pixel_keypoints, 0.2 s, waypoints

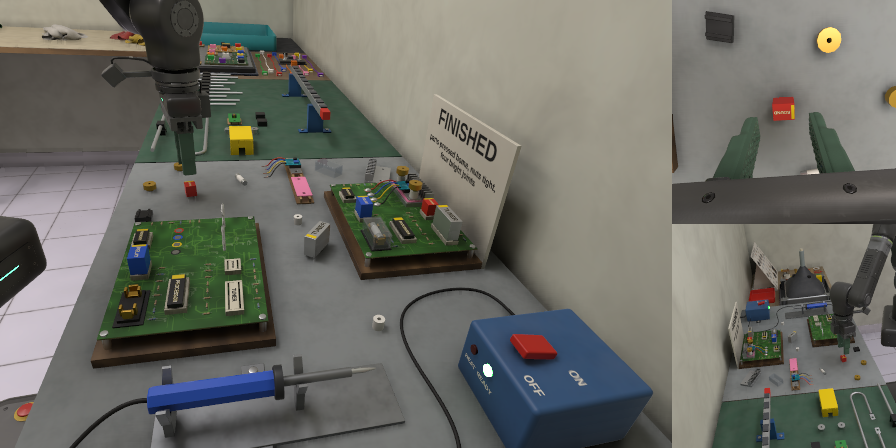R -253 -105 725, -7 86 50, -44 -48 76, 42. Base. Camera 361, 7 -86 -51

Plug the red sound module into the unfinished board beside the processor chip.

R345325519357438519351417518 B500500500
